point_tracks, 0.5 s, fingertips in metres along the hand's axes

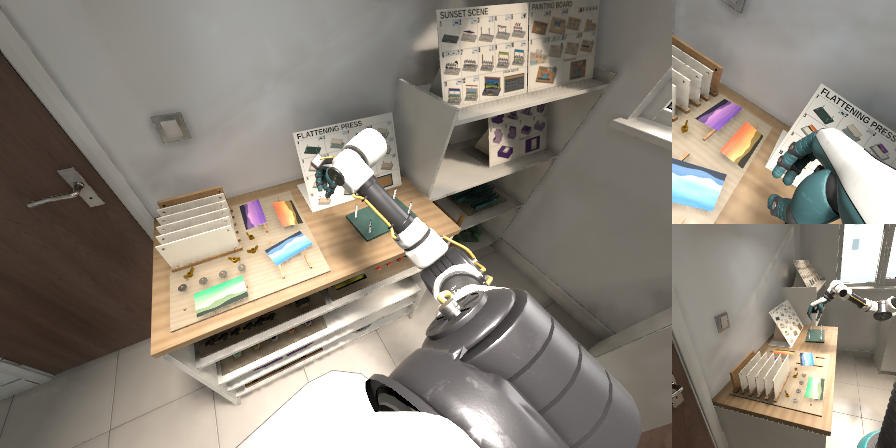R -30 -97 739, -17 67 73, -45 -71 54, 16, tips 15 31 125, 24 63 125, 6 63 125, -10 40 66, -21 39 59. Base. Head -40 46. Camera 707, 0 -69 -72
0: (331.0, 153.2, 0.652)
1: (327.2, 193.4, 0.729)
2: (321.8, 185.4, 0.749)
3 thumb: (0.015, 0.031, 0.125)
4 index: (0.024, 0.063, 0.125)
5 middle: (0.006, 0.063, 0.125)
6 ring: (-0.010, 0.040, 0.066)
7 little: (-0.021, 0.039, 0.059)
base: (0.000, 0.000, 0.000)
head: (-0.698, 0.804)

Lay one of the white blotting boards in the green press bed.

0: (307.9, 156.8, 0.711)
1: (300.2, 193.4, 0.782)
2: (298.1, 185.5, 0.804)
6 ring: (-0.010, 0.040, 0.067)
